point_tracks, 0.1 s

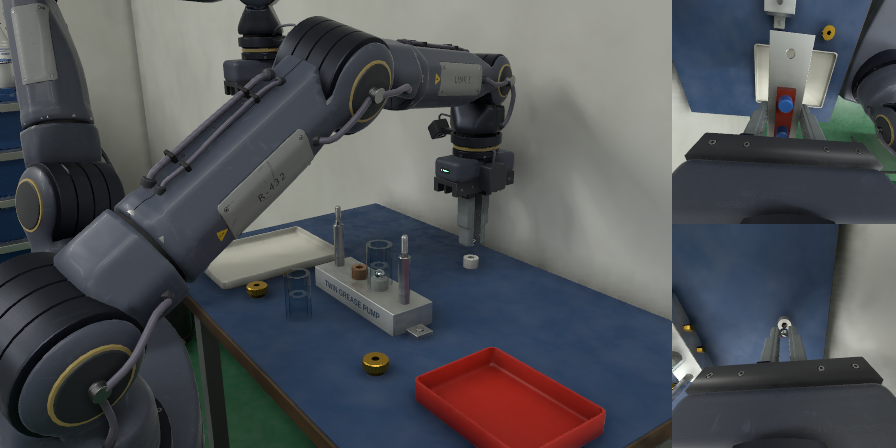R 199 17 905, 3 94 33, 84 -20 50, 12. L -99 -123 926, 3 95 32, -84 20 -50, 43. Base. Camera 367, -3 -94 -33
0: (474.5, 153.8, 0.865)
1: (462.8, 236.7, 0.896)
2: (479.0, 232.0, 0.913)
10: (263.2, 58.1, 0.887)
11: (249.4, 143.8, 0.910)
12: (287.3, 138.2, 0.942)
base: (0.000, 0.000, 0.000)

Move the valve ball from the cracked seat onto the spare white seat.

0: (474.1, 162.8, 0.870)
1: (463.3, 244.7, 0.902)
2: (477.8, 240.4, 0.916)
10: (263.4, 57.4, 0.886)
11: (255.1, 142.3, 0.914)
12: (282.2, 138.3, 0.937)
